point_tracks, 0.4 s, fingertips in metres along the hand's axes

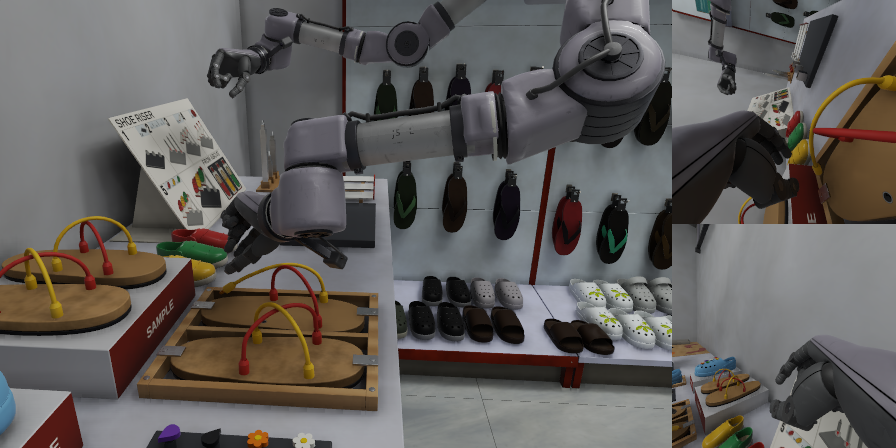R -238 -291 1037, -7 88 -46, -82 -32 -48, 11, tips 15 28 124, 22 65 125, 5 43 74, -11 40 66, -27 38 59. L -151 50 719, -67 62 39, 3 56 -83, 27, tips 15 -26 124, 22 -68 125, 5 -68 125, -11 -40 66, -27 -38 59. Base. Camera 390, 0 -94 -34
0: (233.5, 47.2, 1.092)
1: (230.5, 90.5, 1.044)
2: (217.4, 84.0, 1.029)
3 thumb: (0.015, 0.028, 0.124)
4 index: (0.022, 0.065, 0.125)
5 middle: (0.005, 0.043, 0.074)
6 ring: (-0.011, 0.040, 0.066)
7 little: (-0.027, 0.038, 0.059)
10: (284.9, 204.8, 0.672)
11: (231.5, 266.3, 0.699)
12: (235.9, 246.8, 0.738)
13 thumb: (0.015, -0.026, 0.124)
14 index: (0.022, -0.068, 0.125)
15 middle: (0.005, -0.068, 0.125)
16 ring: (-0.011, -0.040, 0.066)
17 little: (-0.027, -0.038, 0.059)
base: (0.000, 0.000, 0.000)

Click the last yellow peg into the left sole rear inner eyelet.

0: (233.5, 47.2, 1.092)
1: (230.5, 90.4, 1.044)
2: (217.3, 84.0, 1.029)
3 thumb: (0.015, 0.029, 0.124)
5 middle: (0.005, 0.044, 0.073)
10: (277.0, 225.2, 0.679)
11: (229.7, 285.7, 0.716)
12: (234.8, 264.5, 0.754)
15 middle: (0.005, -0.069, 0.125)
16 ring: (-0.011, -0.040, 0.067)
17 little: (-0.026, -0.037, 0.059)
